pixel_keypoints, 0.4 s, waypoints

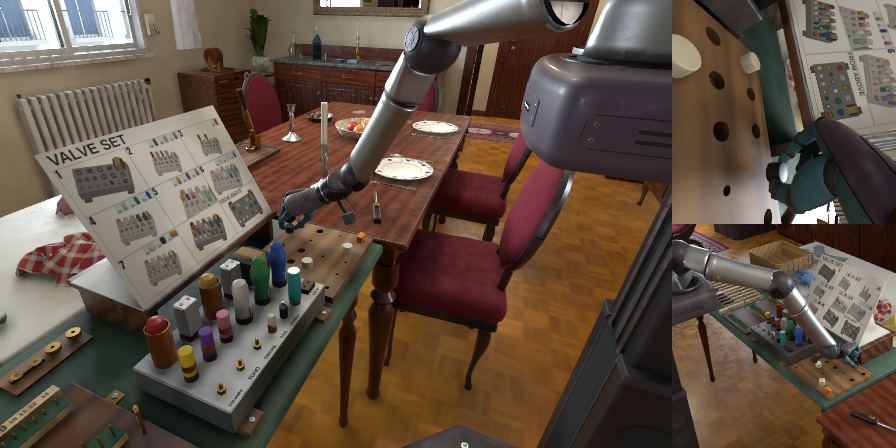R -125 6 1034, -35 54 77, -91 1 -42, 9, tips 15 29 124, 16 64 125, 6 44 69, -9 40 61, -21 40 55. Base. Camera 558, 2 -87 -49

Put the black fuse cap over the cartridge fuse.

R464418433455463437448462441t501512496i502489497m500500496r500501496l500501498 B500500500
